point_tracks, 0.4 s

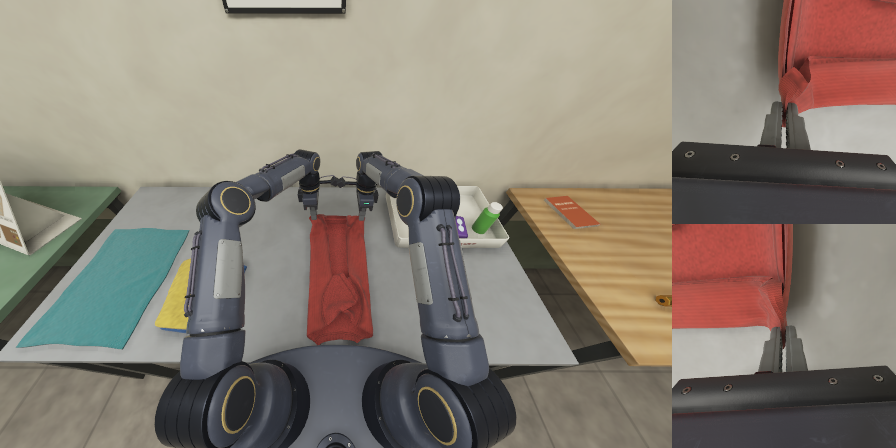R 97 -29 852, -4 72 69, -2 -69 72, 4. L -83 -32 853, 4 72 69, 1 69 -73, 5. Base. Head 0 50. Camera 708, 0 -64 -77
0: (364.6, 189.3, 0.769)
1: (360.8, 217.5, 0.843)
2: (360.2, 213.3, 0.860)
10: (309.4, 188.4, 0.771)
11: (312.9, 216.7, 0.844)
12: (313.3, 212.4, 0.862)
base: (0.000, 0.000, 0.000)
head: (0.001, 0.872)

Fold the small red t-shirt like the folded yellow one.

0: (367.4, 190.1, 0.716)
1: (362.6, 218.8, 0.796)
2: (362.0, 214.5, 0.811)
10: (307.1, 189.3, 0.719)
11: (311.5, 218.0, 0.798)
12: (311.9, 214.1, 0.812)
head: (0.002, 0.870)
